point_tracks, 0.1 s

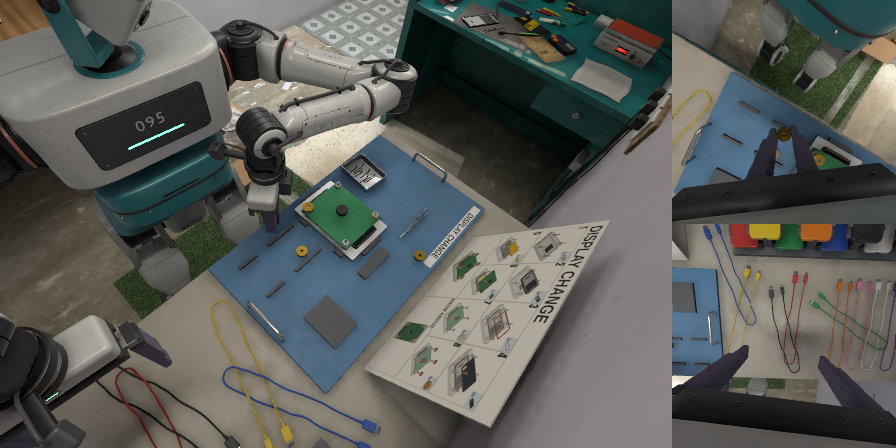R -297 225 469, -8 51 85, -76 52 -39, 128. L -137 -6 761, -8 52 85, 7 -85 52, 25. Base. Camera 1598, 8 -51 -85
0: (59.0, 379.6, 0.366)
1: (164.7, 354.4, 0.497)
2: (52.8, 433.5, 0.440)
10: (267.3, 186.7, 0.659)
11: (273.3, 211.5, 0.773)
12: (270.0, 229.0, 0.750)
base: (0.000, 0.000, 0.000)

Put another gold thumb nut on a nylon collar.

0: (59.4, 379.4, 0.366)
1: (164.9, 354.3, 0.497)
2: (53.0, 433.4, 0.440)
10: (281.1, 183.8, 0.661)
11: (281.0, 211.3, 0.771)
12: (286.4, 224.0, 0.756)
